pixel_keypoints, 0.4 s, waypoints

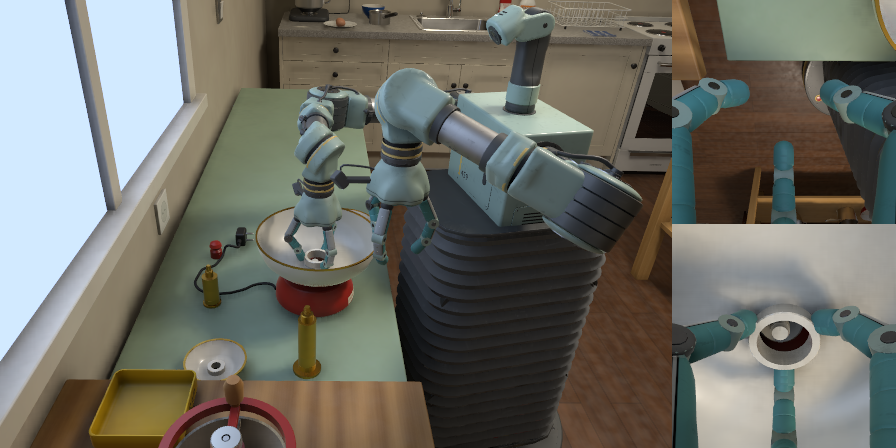R -40 65 1149, -4 86 51, 100 4 2, 46, tips 0 -30 146, 26 15 146, -28 16 146. L 92 33 890, -3 86 50, -52 -44 73, 60, tips 0 38 147, 33 -19 147, -32 -19 147. Base. Camera 733, 3 -87 -50

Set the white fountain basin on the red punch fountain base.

R480472503466546503491548502t500523490i471483484m529483484 L562429500540512502571548498t500501500i500500500m500500500 B501500500
